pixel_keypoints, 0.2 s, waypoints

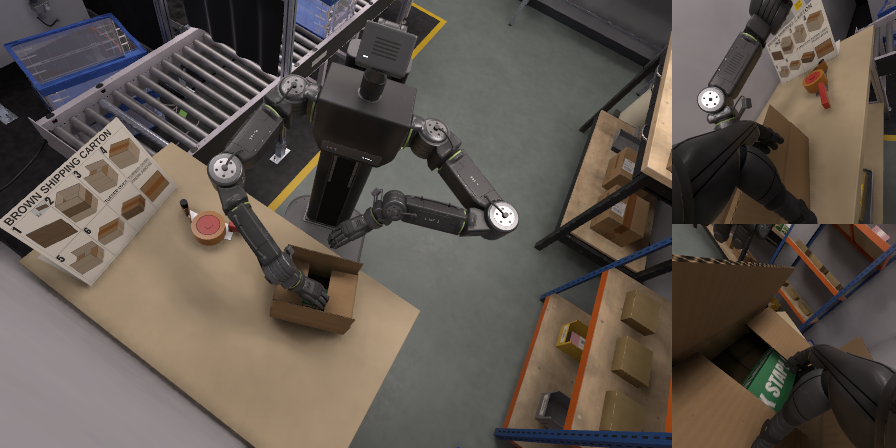R -83 214 1127, -18 47 86, 96 27 6, 81, tips 12 -14 101, 18 89 104, 3 90 105, -10 90 102, -23 86 86. L 27 38 1146, -25 48 84, 91 -17 37, 81, tips 13 11 103, 17 -89 104, 3 -89 106, -10 -90 102, -23 -87 86. Base. Camera 1972, 18 -47 -87

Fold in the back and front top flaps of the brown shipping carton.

R477583501456596501488609501t501500500i500500501m500506499r500500500l500500500 L518501509519524509491533504t500500500m500500500l500500500 B500500500
